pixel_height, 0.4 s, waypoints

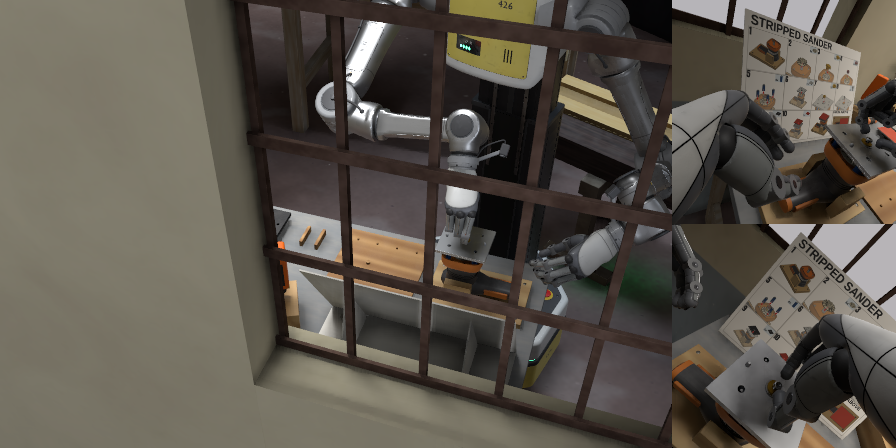R 229 1192 1266, -1 100 -8, -18 -8 -98, 6, tips 17 35 123, 18 67 124, 7 48 75, -11 44 67. L 386 1211 1206, -71 57 42, 51 0 86, 27, tips 15 -29 134, 24 -72 136, 6 -72 135, -11 -73 131. Base. Camera 1358, -3 67 74, 100 4 0

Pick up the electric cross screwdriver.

R463234168500500500504t500497500i500502500m500500503r500500503 L540259147500500500501t500500500i500499500m500500500 B500500500
